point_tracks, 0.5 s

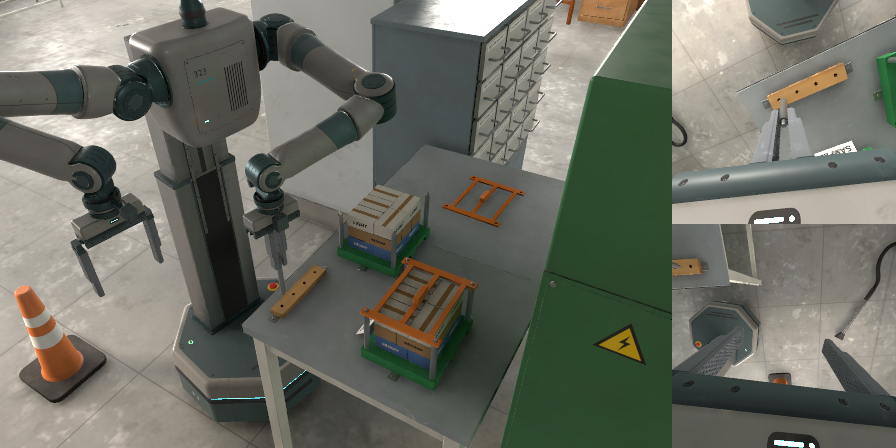R -439 103 1193, 5 79 61, -71 46 -54, 128. L -142 93 1390, 5 80 60, 75 -43 50, 13. Base. Camera 1070, -4 -79 -61
0: (112.1, 227.3, 1.119)
1: (158.8, 254.5, 1.232)
2: (95.8, 289.8, 1.153)
10: (271.9, 222.1, 1.317)
11: (283.1, 257.7, 1.398)
12: (272.5, 263.8, 1.381)
base: (0.000, 0.000, 0.000)

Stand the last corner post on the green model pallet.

0: (112.3, 226.8, 1.119)
1: (159.0, 254.2, 1.233)
2: (96.0, 289.3, 1.153)
10: (295.1, 183.7, 1.392)
11: (302.4, 220.6, 1.470)
12: (296.0, 223.6, 1.460)
